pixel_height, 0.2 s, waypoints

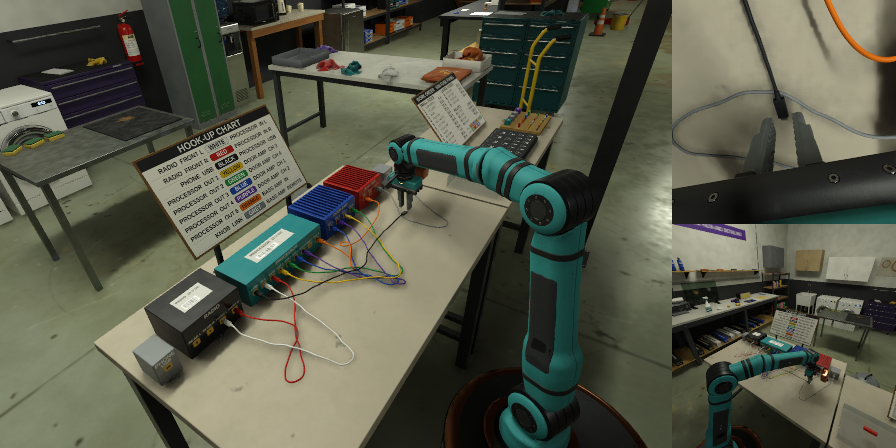R 206 778 1228, 7 99 8, -77 0 64, 21. Base. Camera 815, -3 57 82, 100 5 0

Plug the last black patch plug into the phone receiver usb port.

R404210014500501501500 B500500500
